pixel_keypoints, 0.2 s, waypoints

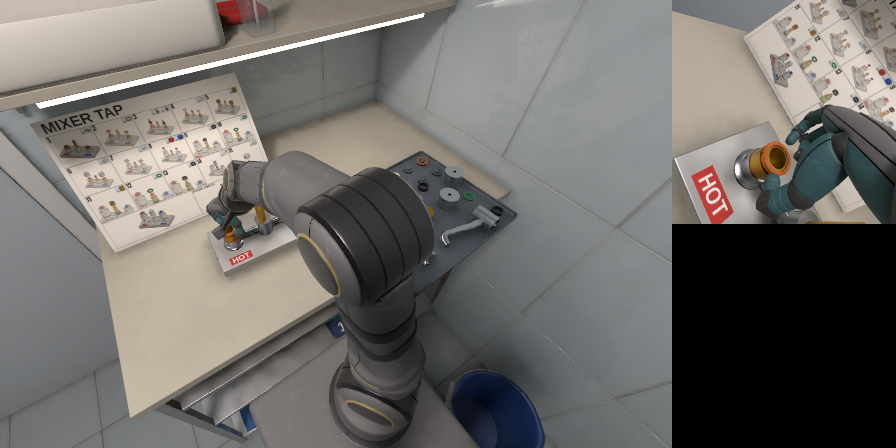R -236 12 671, 1 64 77, -81 -45 38, 25, tips 13 13 91, 14 65 92, 5 37 60. Base. Head -34 50. Camera 591, 0 -64 -76

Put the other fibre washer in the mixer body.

R375446497401514495386498499t500500500i500500500m500500501 B500500500 E499500
